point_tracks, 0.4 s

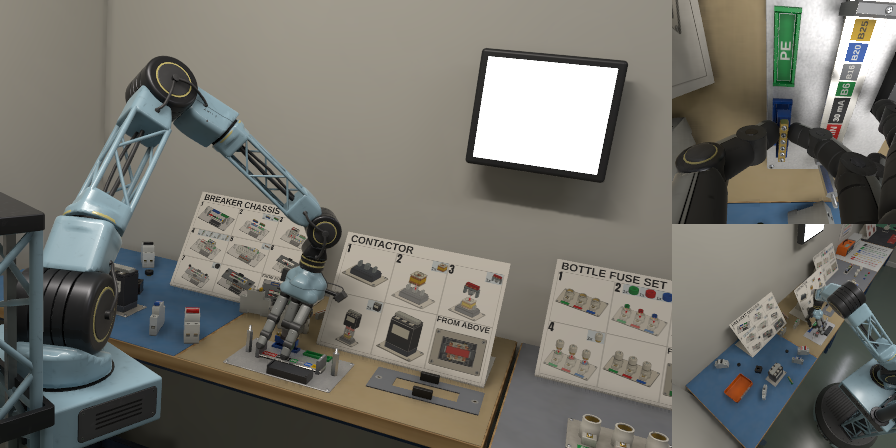R -107 267 1588, -27 93 24, -35 13 -93, 5, tips 0 -16 175, 30 95 176, 0 12 177, -30 103 173. Base. Camera 680, 11 -97 -23
0: (303.7, 288.5, 1.559)
1: (292.8, 332.1, 1.600)
2: (288.5, 335.1, 1.576)
3: (0.000, -0.016, 0.175)
4: (0.030, 0.095, 0.176)
5: (0.000, 0.012, 0.177)
6: (-0.030, 0.103, 0.173)
base: (0.000, 0.000, 0.000)

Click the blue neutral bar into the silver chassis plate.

0: (303.4, 293.7, 1.563)
1: (292.1, 337.3, 1.601)
2: (288.6, 339.8, 1.583)
3: (0.000, 0.016, 0.156)
4: (0.030, 0.094, 0.176)
5: (0.000, -0.036, 0.144)
6: (-0.030, 0.108, 0.170)
